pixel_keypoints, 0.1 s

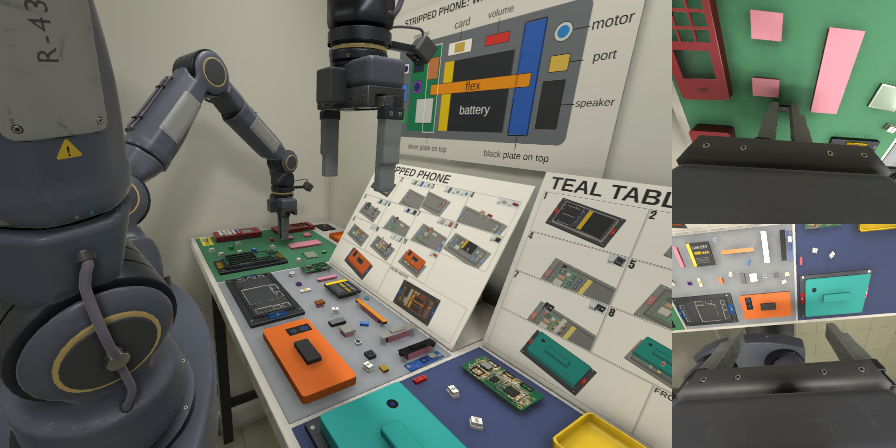R 22 -62 412, -3 96 27, 50 25 -83, 110. L -162 33 1047, -3 96 27, 49 25 -83, 15. Base. Camera 348, 3 -96 -28

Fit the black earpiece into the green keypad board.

R521262499491414499550434499 L444446467447508472444504465 B500500500
